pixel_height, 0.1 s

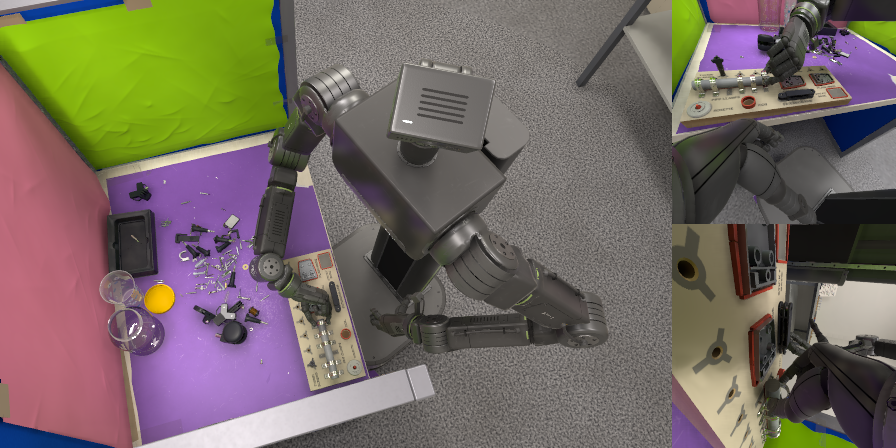R 13 1341 260, 22 60 -77, 97 -2 26, 11, tips 13 23 105, 12 57 105, 6 37 57, -9 35 50, -18 34 46. L 191 1344 303, 8 73 68, 88 -38 30, 81, tips 13 10 103, 18 -89 104, 3 -90 105, -11 -90 102, -24 -88 86. Base. Camera 1385, 4 93 36, 100 -4 0

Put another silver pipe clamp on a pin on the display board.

R319320038500500500489t500505499i501494499r500500500l500500500 L390304041 B500500500
